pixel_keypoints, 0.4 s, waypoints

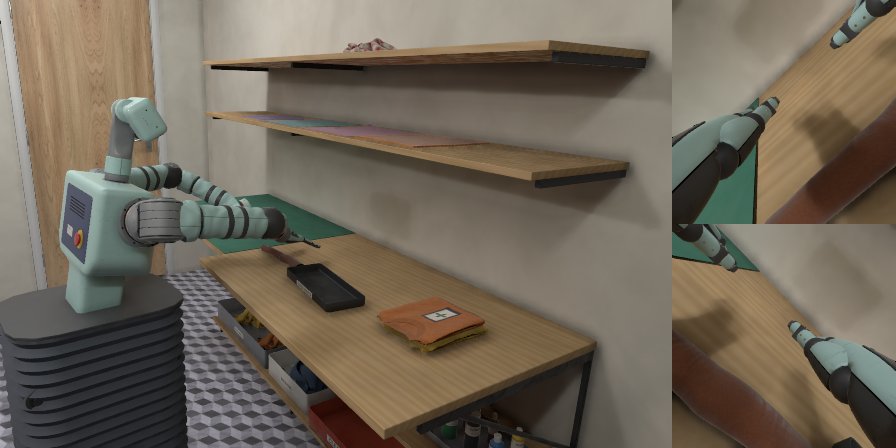R -137 119 1836, 10 90 43, 81 -32 49, 23, tips 48 87 63, 22 118 85, 4 126 89. L -226 84 1952, 18 93 33, -77 34 -54, 25, tips 47 -87 63, 22 -120 82, 3 -129 85. Base. Camera 1431, 3 -96 -27

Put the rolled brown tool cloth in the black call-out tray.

R455483494451533484459531483t500500500i500502497m500503496 L434470490430517487437515485t501500500i500500500m500500500 B500500500
